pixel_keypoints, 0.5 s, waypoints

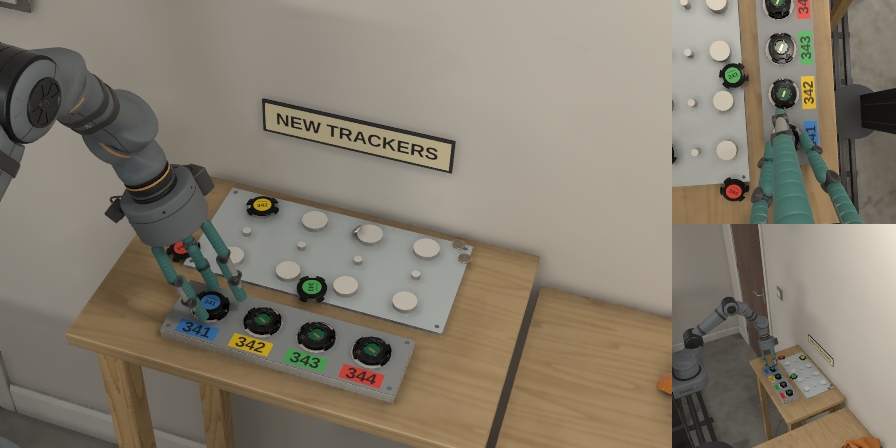R -167 99 1441, 33 73 59, 32 51 -80, 52. Base. Camera 1104, 1 -73 -69

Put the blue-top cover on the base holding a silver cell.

R345512501374578505387630496
